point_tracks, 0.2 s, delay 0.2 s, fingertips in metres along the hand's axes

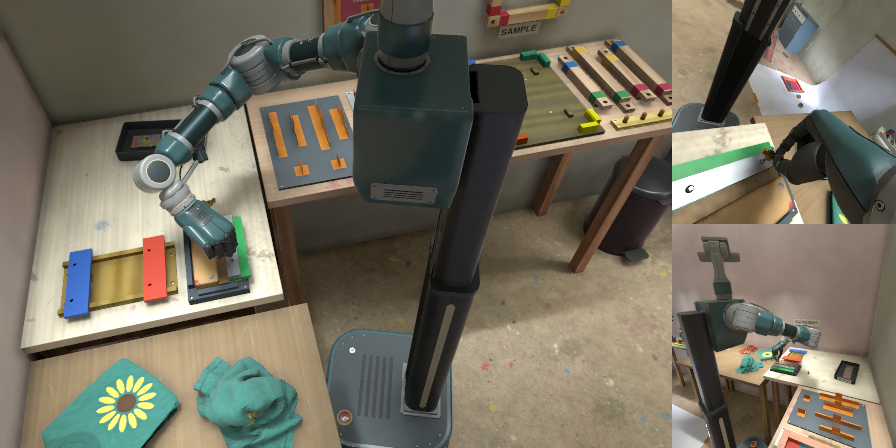R -232 61 1136, 12 68 72, 84 32 -44, 0, tips 16 38 123, 18 51 124, 7 45 63, -10 43 56, -22 42 51. Base. Camera 1005, -1 -64 -77
0: (209.6, 212.0, 1.050)
1: (222.1, 250.0, 1.141)
2: (229.2, 253.2, 1.132)
3 thumb: (0.016, 0.038, 0.123)
4 index: (0.018, 0.051, 0.124)
5 middle: (0.007, 0.045, 0.063)
6 ring: (-0.010, 0.043, 0.056)
7 little: (-0.022, 0.042, 0.051)
base: (0.000, 0.000, 0.000)

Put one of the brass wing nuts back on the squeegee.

0: (209.7, 213.2, 1.047)
1: (222.3, 251.3, 1.138)
2: (229.5, 254.4, 1.129)
3 thumb: (0.019, 0.056, 0.116)
4 index: (0.020, 0.034, 0.116)
6 ring: (-0.011, 0.042, 0.056)
